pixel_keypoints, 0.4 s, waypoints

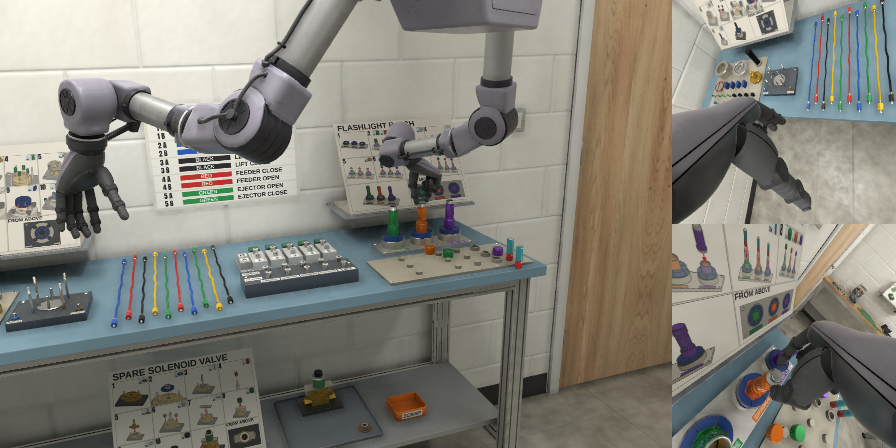R 262 -74 1640, 2 96 28, 85 -17 51, 16, tips 15 25 125, 22 69 126, 5 44 66, -12 42 59, -27 39 54. L -423 -4 1002, 35 93 8, 76 -24 -60, 96, tips 15 12 123, 26 -105 124, 5 -106 125, -16 -106 122, -40 -102 103. Base. Camera 1402, -3 -96 -28

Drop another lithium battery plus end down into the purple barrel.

R635421441625483446641482439t500494500i500504500m500500507r500498507l500499505 L247404500 B500500500
